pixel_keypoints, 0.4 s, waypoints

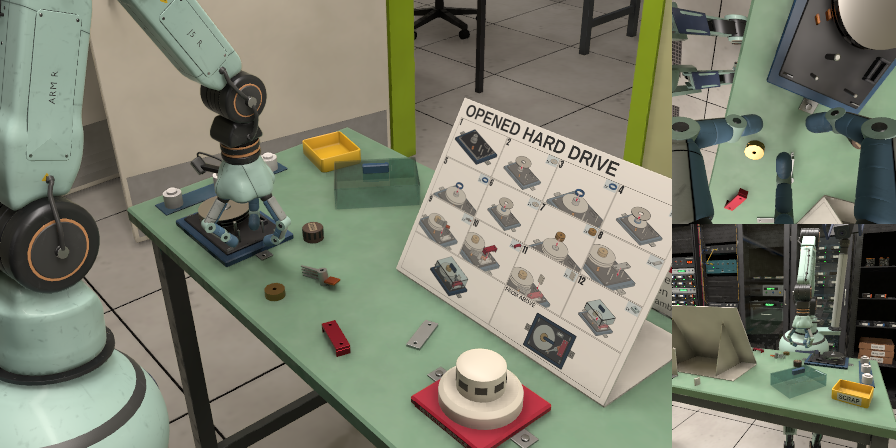R -135 24 1320, 6 85 52, 87 -30 39, 49, tips 0 -32 134, 28 17 134, -28 16 134. Base. Camera 748, -6 -85 -51

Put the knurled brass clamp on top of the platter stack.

R426464455417577455451553459t500500500i498499498m501499498
